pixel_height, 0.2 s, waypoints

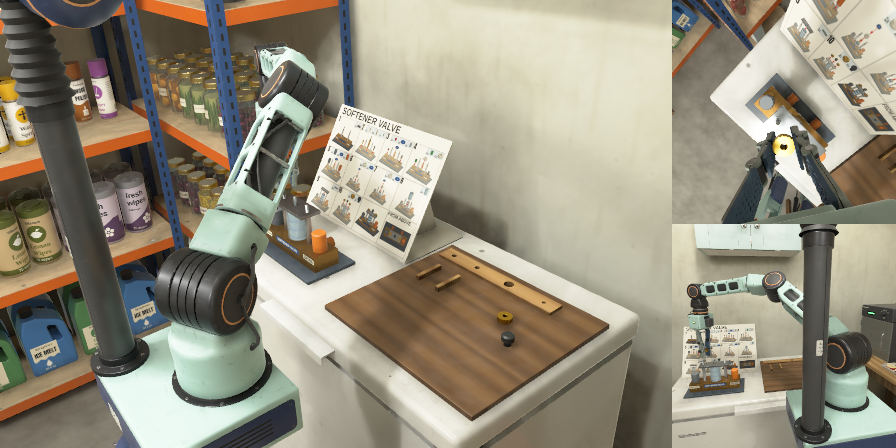R -159 590 1371, 0 100 0, 99 0 13, 26. Base. Camera 784, -3 46 89, 100 7 0

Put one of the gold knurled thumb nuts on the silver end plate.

R287183181500500500474 B500500500
